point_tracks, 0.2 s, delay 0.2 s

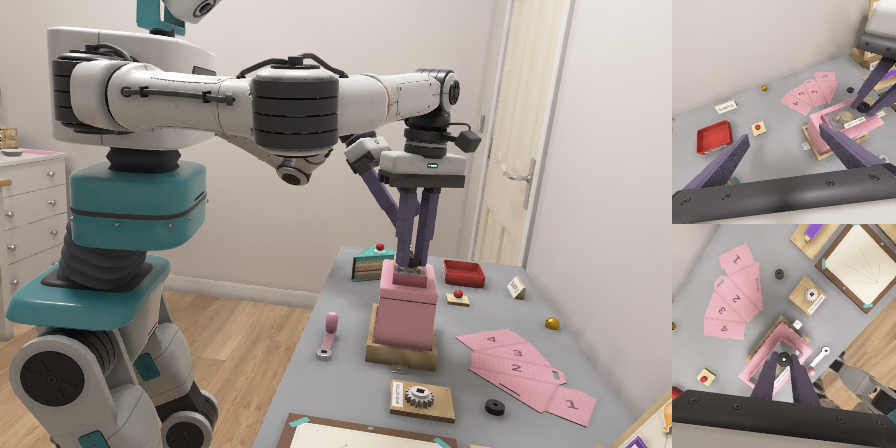R 120 54 794, -9 97 24, -92 2 -40, 22. L 141 -18 968, 53 85 -5, -38 19 -91, 128. Base. Camera 396, 8 -97 -24
0: (420.0, 182.7, 0.765)
1: (421.7, 256.2, 0.802)
2: (399.1, 257.5, 0.785)
10: (374.7, 161.7, 0.974)
11: (397.4, 220.6, 0.901)
12: (416.4, 207.6, 1.035)
base: (0.000, 0.000, 0.000)

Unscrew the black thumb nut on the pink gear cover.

0: (420.1, 182.7, 0.765)
1: (411.8, 255.2, 0.803)
2: (410.3, 258.7, 0.784)
